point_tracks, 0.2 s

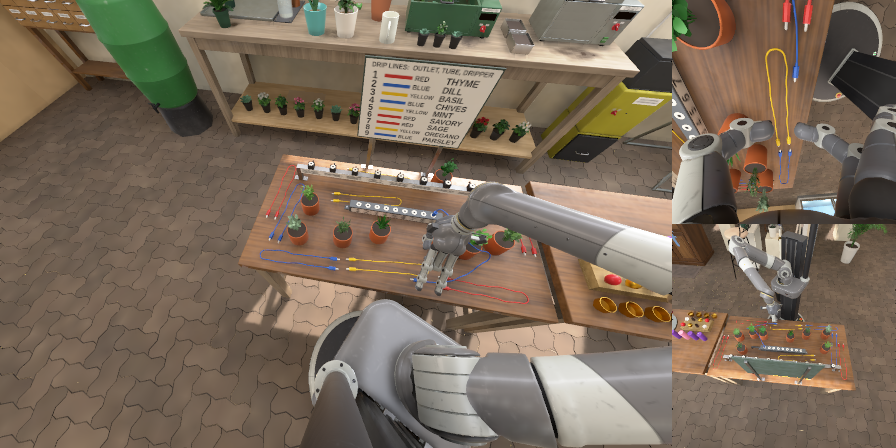R 293 97 733, -19 52 83, -18 81 -56, 24, tips 0 -25 158, 30 122 160, 0 23 160, -30 122 159. Base. Head 35 61. Camera 857, 0 -49 -87
0: (446.9, 235.0, 0.633)
1: (424.3, 246.7, 0.745)
2: (424.8, 258.6, 0.721)
3: (0.000, -0.025, 0.158)
4: (0.030, 0.122, 0.160)
5: (0.000, 0.023, 0.160)
6: (-0.030, 0.122, 0.159)
base: (0.000, 0.000, 0.000)
head: (0.612, 1.061)

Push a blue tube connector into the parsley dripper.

0: (447.1, 246.6, 0.667)
1: (423.0, 256.4, 0.777)
2: (423.7, 268.1, 0.751)
4: (0.030, 0.126, 0.156)
6: (-0.030, 0.125, 0.157)
